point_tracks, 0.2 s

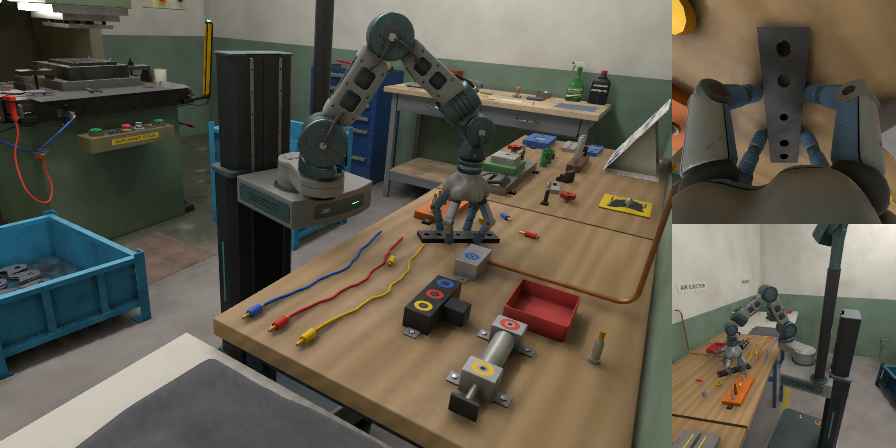R 309 20 1208, -6 92 39, -63 27 -73, 79, tips 0 -49 156, 49 0 157, 0 49 157, -49 0 157. Base. Camera 492, 5 -92 -39
0: (465.5, 185.8, 1.162)
1: (466.3, 225.6, 1.245)
2: (448.8, 236.7, 1.172)
3: (0.000, -0.049, 0.156)
4: (0.049, 0.000, 0.157)
5: (0.000, 0.049, 0.157)
6: (-0.049, 0.000, 0.157)
base: (0.000, 0.000, 0.000)

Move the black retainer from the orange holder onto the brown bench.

0: (465.5, 185.8, 1.162)
1: (466.4, 225.5, 1.246)
2: (448.5, 236.9, 1.171)
3: (0.000, -0.050, 0.157)
4: (0.050, 0.000, 0.157)
5: (0.000, 0.051, 0.157)
6: (-0.050, 0.000, 0.157)
